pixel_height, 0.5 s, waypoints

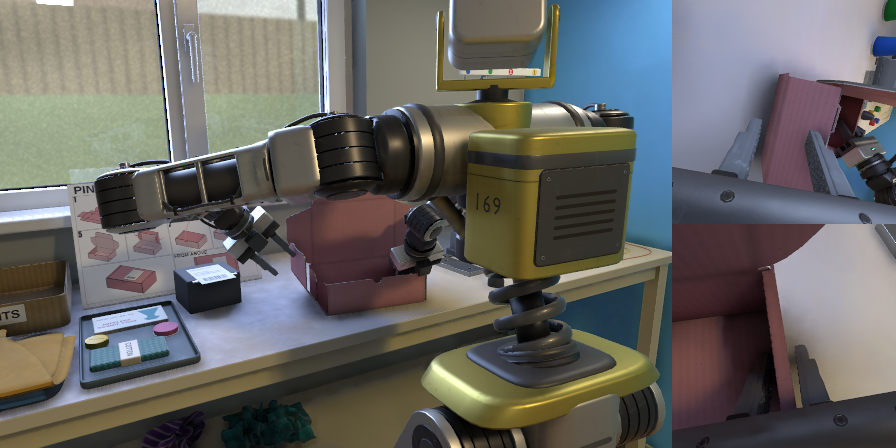R 166 397 1132, -7 81 58, 93 -16 33, 23. L -127 313 1040, 57 72 40, 70 -68 22, 45. Base. Camera 420, 0 22 98, 100 2 0

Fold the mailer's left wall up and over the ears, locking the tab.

R408285009503501500500 L310264088510500469536 B500500500
